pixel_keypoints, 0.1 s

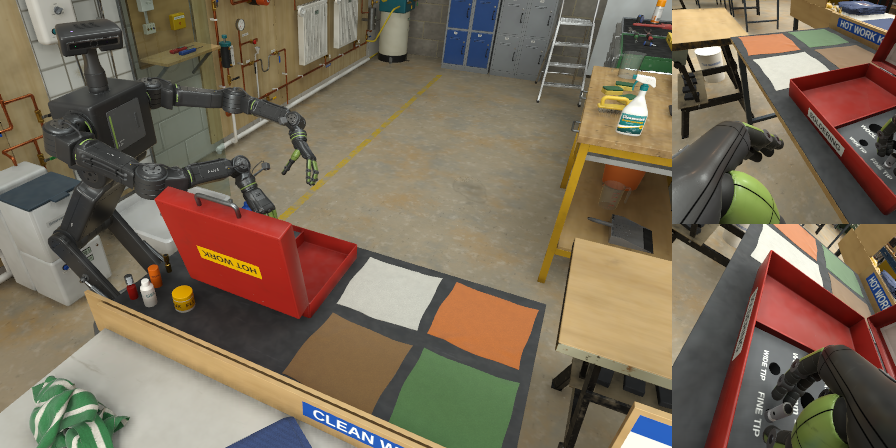R -239 6 1661, 0 85 53, 73 36 -58, 24, tips 15 27 125, 23 67 125, 7 67 125, -10 40 66, -22 39 60. L -145 -175 1777, -36 93 3, -83 -33 45, 96, tips 15 12 123, 21 -106 124, 4 -106 125, -13 -107 122, -28 -104 102. Base. Camera 996, 1 -83 -56

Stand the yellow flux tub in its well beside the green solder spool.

R428453497427496495434500499t500499500i501501500m500500500r500500500l501500499 B500500500
